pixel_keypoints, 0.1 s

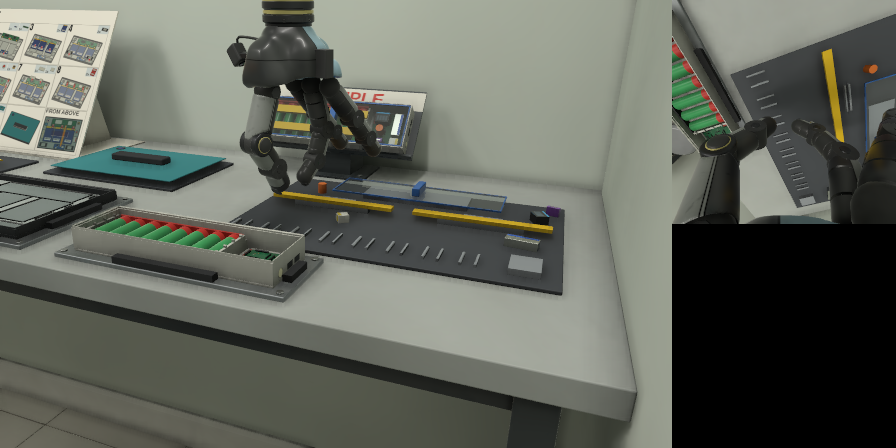R -55 -67 732, 0 93 37, 67 -27 69, 19, tips 0 -22 176, 30 124 157, 0 20 178, -30 125 157. Base. Camera 269, 2 -94 -34

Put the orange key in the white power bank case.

R458274541447417545478411530t500500500i500500500m500500500r500500500 B500500500
